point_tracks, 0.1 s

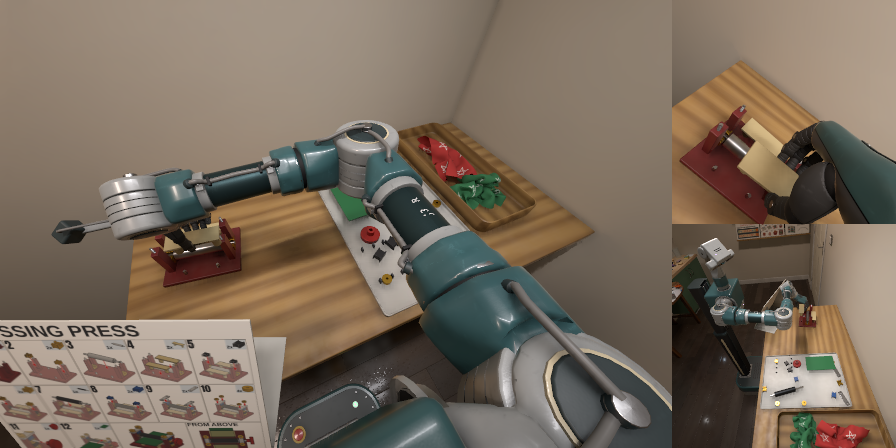R -316 28 534, -2 62 79, -38 -73 57, 35, tips 16 20 124, 21 71 126, 4 70 126, -13 69 122, -27 67 109. Base. Head -23 52. Camera 1389, 0 -61 -79
0: (159.5, 197.1, 0.439)
1: (190.0, 245.9, 0.518)
2: (188.7, 226.5, 0.549)
3: (0.016, 0.020, 0.124)
4: (0.021, 0.071, 0.126)
5: (0.004, 0.070, 0.126)
6: (-0.013, 0.069, 0.122)
7: (-0.027, 0.067, 0.109)
base: (0.000, 0.000, 0.000)
head: (-0.399, 0.906)

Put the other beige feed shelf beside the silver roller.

0: (153.4, 215.1, 0.468)
1: (182.1, 256.2, 0.550)
2: (182.4, 242.0, 0.574)
3: (0.014, 0.036, 0.121)
4: (0.020, 0.064, 0.124)
5: (0.004, 0.066, 0.124)
6: (-0.013, 0.065, 0.121)
7: (-0.027, 0.068, 0.109)
